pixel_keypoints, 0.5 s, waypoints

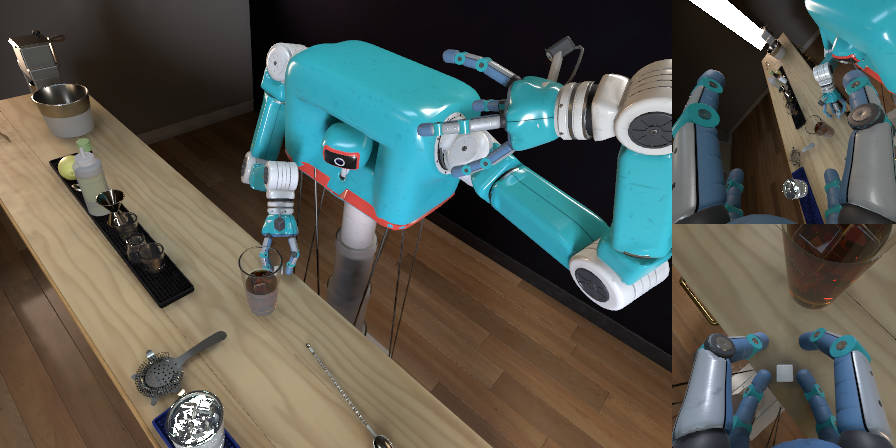R -131 102 1010, -2 100 4, -78 -4 63, 41, tips 0 -28 123, 28 0 123, 0 27 123, -27 0 123. L 154 -138 557, -74 -12 66, 65 -38 66, 126, tips 0 73 123, 73 0 123, 0 -73 123, -73 0 123. Camera 1821, 8 -75 -65

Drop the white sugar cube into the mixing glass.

R444489503449567512438565494t500515497i481500495m500482496r518500496 L717333501
